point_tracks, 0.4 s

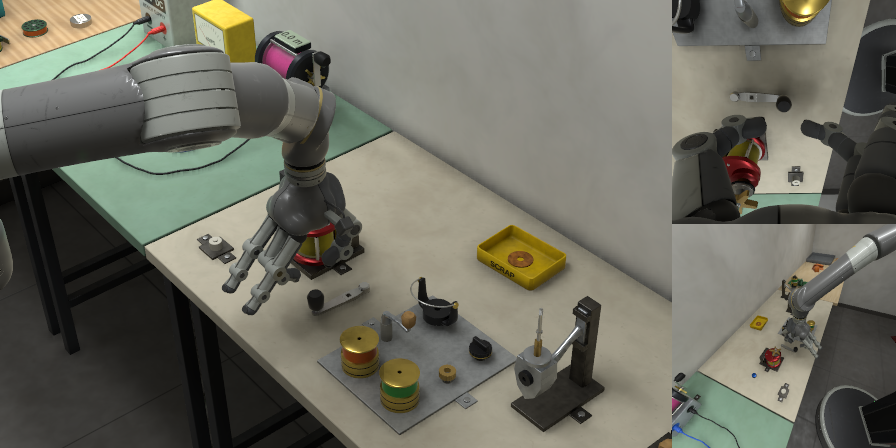R -37 71 1710, 4 80 60, -83 36 -43, 42, tips 0 -34 158, 30 125 157, 0 31 160, -30 124 157. Camera 1159, -4 -80 -60
0: (306.6, 206.0, 1.638)
1: (327.5, 262.1, 1.723)
2: (293.5, 277.4, 1.697)
3: (0.000, -0.034, 0.158)
4: (0.030, 0.125, 0.157)
5: (0.000, 0.031, 0.160)
6: (-0.030, 0.124, 0.157)

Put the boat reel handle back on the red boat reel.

0: (307.8, 218.5, 1.646)
1: (329.4, 273.8, 1.730)
2: (295.2, 289.2, 1.704)
3: (0.000, -0.033, 0.158)
6: (-0.030, 0.125, 0.157)
